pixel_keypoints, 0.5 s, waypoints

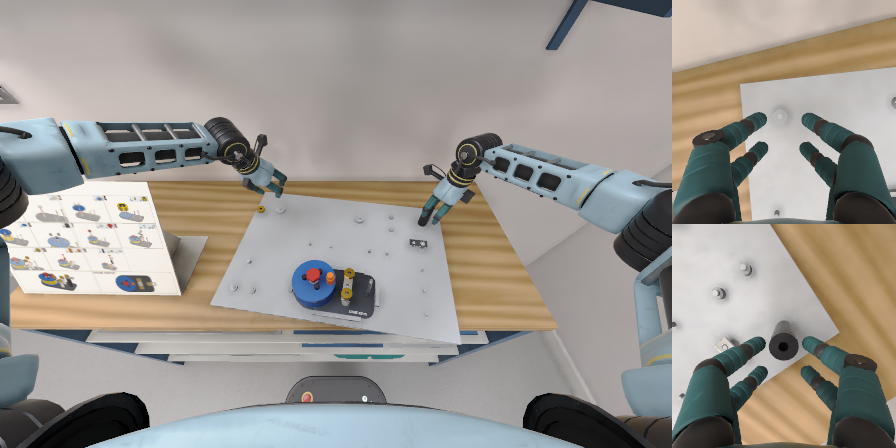R 296 -35 671, -7 56 82, 71 -55 44, 37, tips 19 -27 131, 19 27 131, -19 27 131, -19 -27 131. L -188 -107 648, 11 24 96, 96 21 -16, 35, tips 18 26 131, 19 -26 131, -19 -26 131, -19 26 131. Base. Head 0 52. Camera 587, 0 -62 -78

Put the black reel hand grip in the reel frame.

R617439500595485510600477490t500517496i500476493m500477494r500524493 L415414498t500500500i500500500m500500500r500501500 B500500500
